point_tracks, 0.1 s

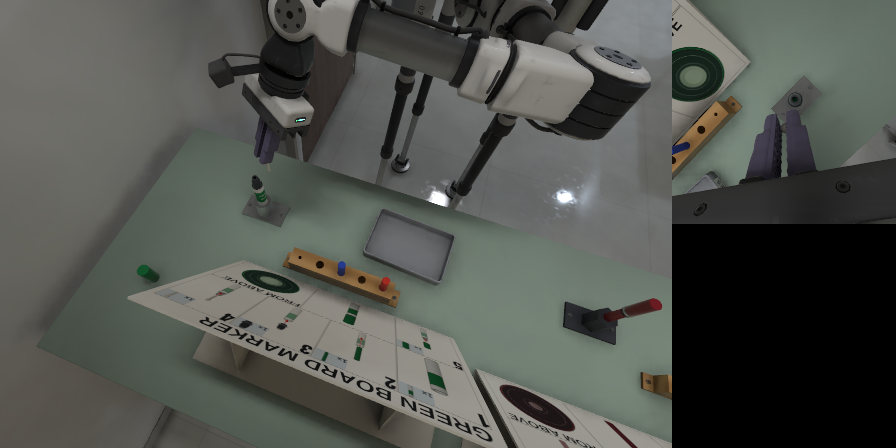R -118 -117 563, -34 62 70, -59 -72 35, 7. Camera 644, 2 -45 -89
0: (279.7, 86.0, 0.479)
1: (267.3, 157.3, 0.558)
2: (258.8, 146.7, 0.568)

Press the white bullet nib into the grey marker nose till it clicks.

0: (278.0, 82.6, 0.486)
1: (265.0, 152.1, 0.567)
2: (258.7, 144.3, 0.574)
